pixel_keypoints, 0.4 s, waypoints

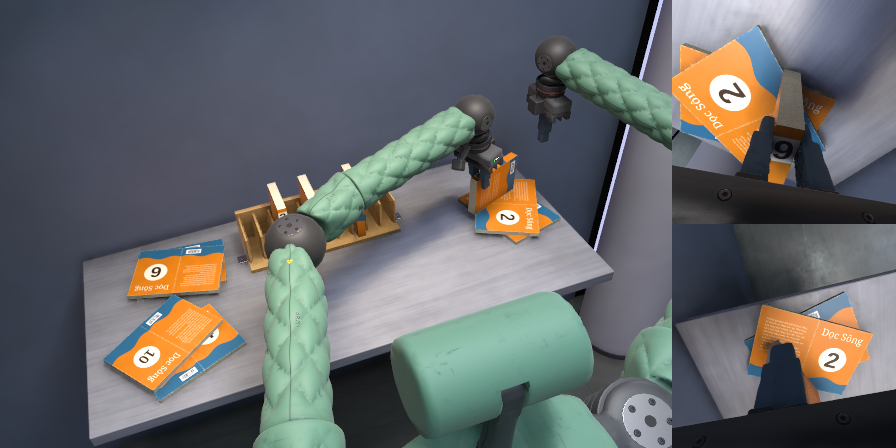R 499 -211 1532, 8 75 66, 31 61 -73, 0. L 349 -104 1539, 24 64 73, -63 -47 61, 20. Base. Camera 1067, -8 -75 -66

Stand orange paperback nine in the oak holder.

R712302500 L631368480632420478641431479 B500500500
